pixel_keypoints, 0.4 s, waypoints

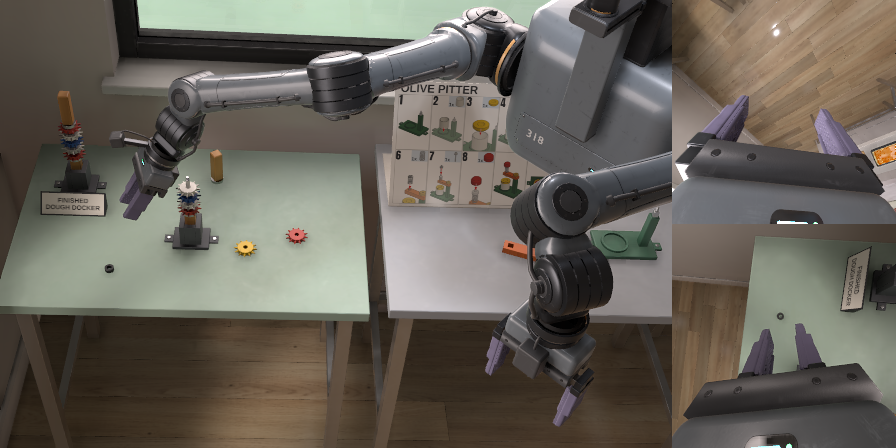R -397 -35 1719, -54 69 48, -31 -70 64, 33. L 243 206 1121, -7 69 72, 72 53 -44, 94. Base. Camera 1390, 7 -69 -72

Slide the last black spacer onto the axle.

R297463518272540518268513517 B500500500
